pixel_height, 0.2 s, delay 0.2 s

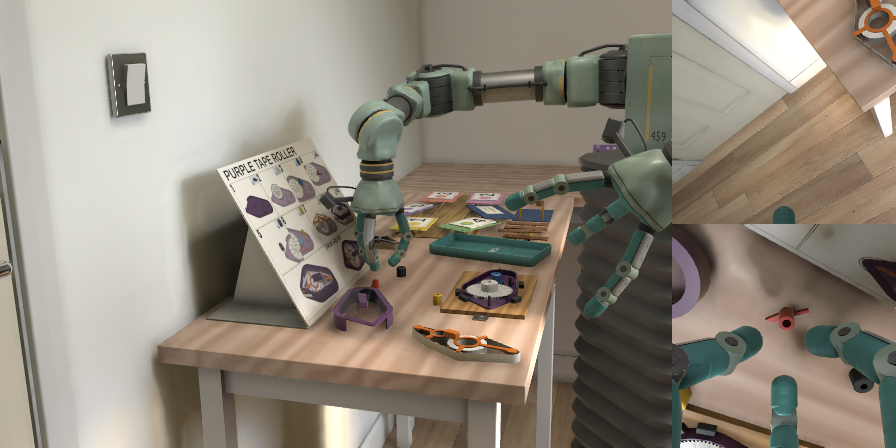R 64 385 1339, 0 100 0, 38 0 92, 31, tips 0 -24 146, 20 12 147, -20 12 146. L 254 239 857, -70 64 32, 47 8 88, 142, tips 0 82 147, 71 -41 147, -71 -41 147. Base. Camera 441, -1 23 97, 100 4 0

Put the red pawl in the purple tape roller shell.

R374268039500493500501t500500500i500500500m500500500 L563246203 B500500500
